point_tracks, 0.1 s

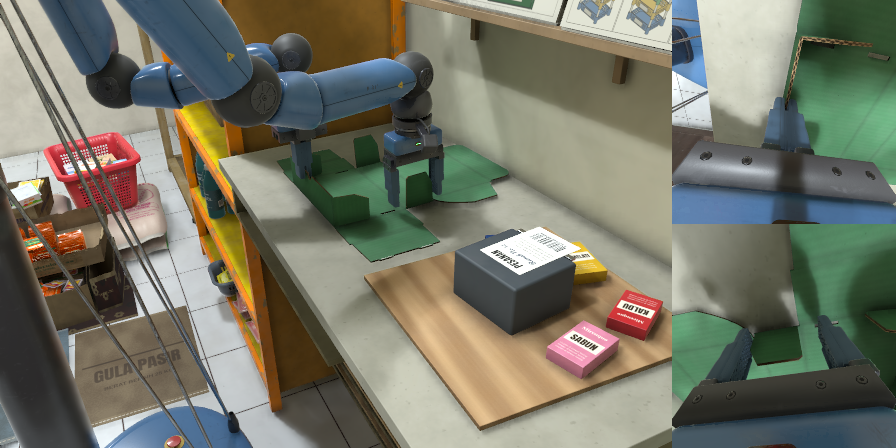R 147 -59 1112, 10 86 50, -92 27 -29, 78. L -64 -105 1170, 7 87 48, 92 -25 32, 2. Base. Camera 1401, -6 -87 -48
0: (411.8, 131.2, 1.053)
1: (436.9, 185.0, 1.127)
2: (390.4, 198.4, 1.098)
10: (296.3, 110.2, 1.113)
11: (307.8, 168.0, 1.174)
12: (297.1, 170.5, 1.167)
base: (0.000, 0.000, 0.000)

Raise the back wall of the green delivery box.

0: (390.9, 135.5, 1.043)
1: (428.8, 180.3, 1.116)
2: (383.6, 203.3, 1.099)
10: (296.2, 112.2, 1.116)
11: (307.1, 170.0, 1.176)
12: (297.2, 172.3, 1.170)
